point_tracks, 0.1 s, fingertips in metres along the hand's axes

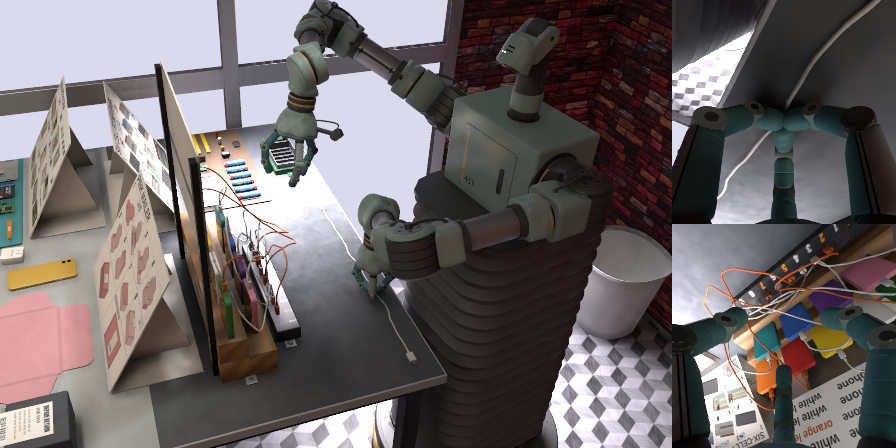R -106 -114 1527, -20 88 43, -68 19 -71, 72, tips 0 -44 147, 38 22 147, -38 22 147. L 88 167 1673, -3 81 59, -10 58 -81, 0, tips 0 7 133, 7 -4 133, -7 -4 133. Base. Camera 1116, 3 -81 -59
0: (296.9, 120.6, 1.476)
1: (302.2, 168.8, 1.560)
2: (272.1, 174.6, 1.495)
3 thumb: (0.000, -0.044, 0.147)
4 index: (0.038, 0.022, 0.147)
5 middle: (-0.038, 0.022, 0.147)
10: (374.3, 253.0, 1.602)
11: (370.8, 294.4, 1.664)
12: (371.3, 288.9, 1.681)
13 thumb: (0.000, 0.007, 0.133)
14 index: (0.007, -0.004, 0.133)
15 middle: (-0.007, -0.004, 0.133)
base: (0.000, 0.000, 0.000)

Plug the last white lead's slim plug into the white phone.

0: (296.9, 120.5, 1.476)
1: (302.2, 168.8, 1.560)
2: (272.1, 174.5, 1.495)
10: (374.2, 253.8, 1.603)
11: (370.9, 295.1, 1.666)
12: (371.4, 289.7, 1.682)
13 thumb: (0.000, -0.003, 0.127)
14 index: (-0.005, 0.003, 0.124)
15 middle: (0.006, 0.003, 0.124)
